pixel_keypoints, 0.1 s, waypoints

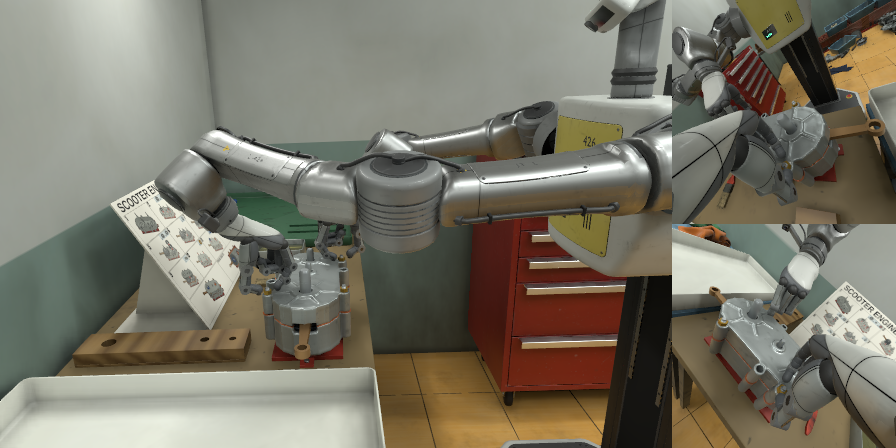R 12 68 958, 4 95 30, -95 13 -28, 9, tips 17 33 122, 18 69 124, 7 47 80, -11 44 71. L -120 116 820, 4 95 30, -87 18 -46, 9, tips 17 -33 122, 18 -69 124, 7 -47 77, -10 -44 68. Base. Camera 1243, -4 -95 -30

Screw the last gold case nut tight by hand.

R503464500509547500500550499t500500500i500500500m500500500r500500499 L425500501423601495440593504t500501500i500500500m499500503r500501502 B500500500
